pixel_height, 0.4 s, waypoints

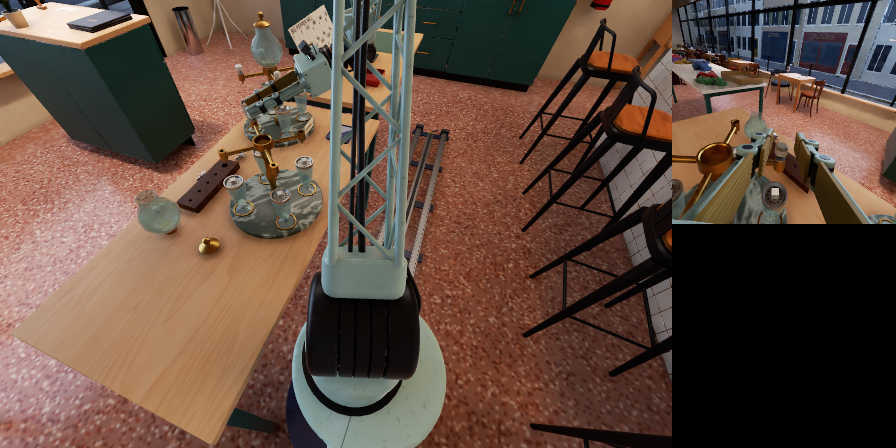R -241 423 791, -89 36 -28, -30 0 95, 39. Base. Camera 727, 0 78 62, 100 0 0

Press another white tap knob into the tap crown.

R234098321502490488501 B500500500
